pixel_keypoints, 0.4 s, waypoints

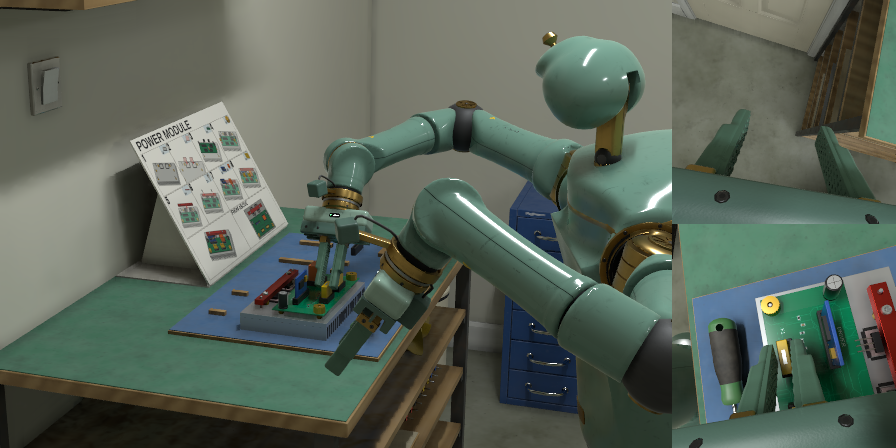R -15 94 1856, -18 95 -27, -95 -9 30, 14. L 10 150 1317, -54 76 36, 24 -27 93, 60. Camera 702, 1 -96 -29

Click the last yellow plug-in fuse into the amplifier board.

R510439506500540507483535510 L565576500
